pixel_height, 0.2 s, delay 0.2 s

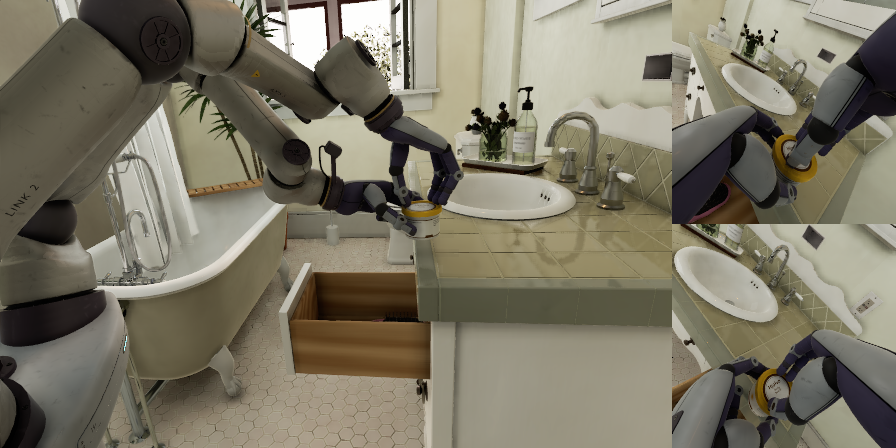R 135 194 675, 2 100 1, 98 -2 21, 34, tips 17 25 137, 25 76 138, 6 76 137, -14 78 134. L 133 235 677, 75 44 -49, -52 -5 -85, 54, tips 7 -15 136, 26 -85 138, 6 -86 138, -11 -28 71. Camera 527, -2 33 94, 100 7 0

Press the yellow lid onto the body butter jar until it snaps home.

R420205315500500500494t500507498i500497499m500500500r500500500 L418211304500500499485t511461490i498520496m500523493r500500500
